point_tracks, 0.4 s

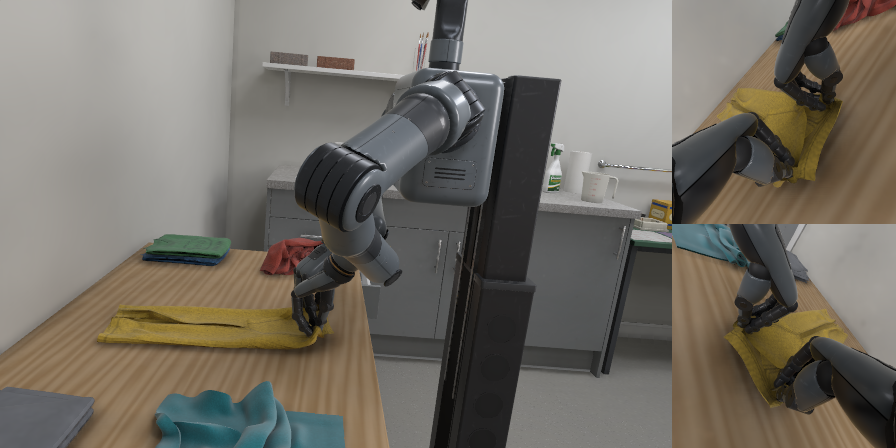R -49 185 1188, -1 96 28, -85 14 -51, 0, tips 14 41 123, 24 52 124, 6 56 125, -13 48 121. L -43 213 1075, 0 98 20, 92 8 -38, 0, tips 14 -39 124, 24 -50 125, 6 -52 125, -13 -47 121. Base. Camera 1277, 9 -97 -22
0: (314.0, 254.2, 1.154)
1: (317.8, 302.1, 1.193)
2: (310.2, 304.0, 1.183)
3: (0.014, 0.041, 0.123)
4: (0.024, 0.052, 0.124)
5: (0.006, 0.056, 0.125)
6: (-0.013, 0.048, 0.121)
10: (313.7, 269.6, 1.051)
11: (318.6, 325.5, 1.071)
12: (310.0, 324.1, 1.079)
13: (0.014, -0.039, 0.124)
14: (0.024, -0.050, 0.125)
15: (0.006, -0.052, 0.125)
16: (-0.013, -0.047, 0.121)
base: (0.000, 0.000, 0.000)

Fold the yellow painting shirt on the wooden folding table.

0: (305.1, 239.8, 1.139)
1: (314.0, 287.0, 1.184)
2: (306.5, 289.6, 1.174)
3: (0.023, 0.079, 0.100)
4: (0.022, 0.030, 0.113)
5: (0.006, 0.041, 0.118)
10: (303.5, 253.1, 1.046)
11: (314.4, 309.6, 1.061)
12: (305.8, 309.2, 1.069)
13: (0.024, -0.083, 0.099)
14: (0.022, -0.024, 0.111)
15: (0.006, -0.039, 0.118)
16: (-0.012, -0.047, 0.121)
